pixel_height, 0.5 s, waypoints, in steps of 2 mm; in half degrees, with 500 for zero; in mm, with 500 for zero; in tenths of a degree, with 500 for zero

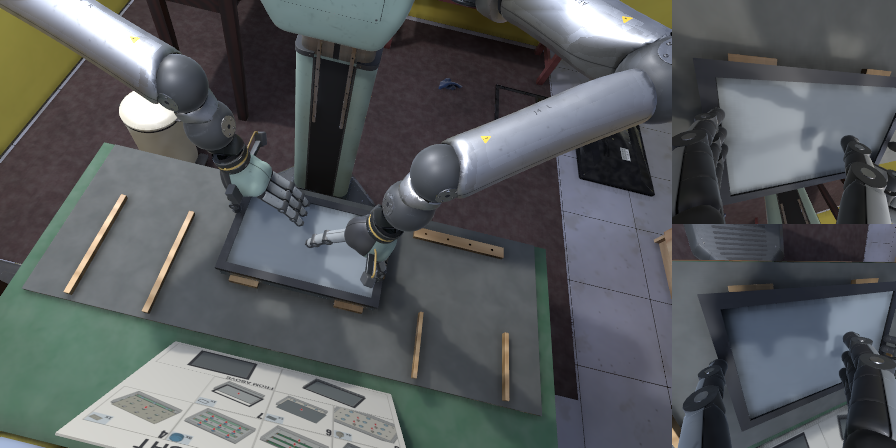R -68 677 388, 34 94 -8, 92 -34 -20, 126, tips 0 -76 145, 23 74 147, 0 75 147, -23 73 146. L 95 685 296, -26 96 6, -94 -27 20, 126, tips 0 76 144, 23 -74 146, 0 -74 147, -23 -74 147. Base. Camera 1608, 9 88 47, 99 -11 0

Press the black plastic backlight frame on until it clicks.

R266208465t500501500i500500499m500500500r500501501 L345255460500500502500t500499501i500500501m500503501r500504501 B500500500
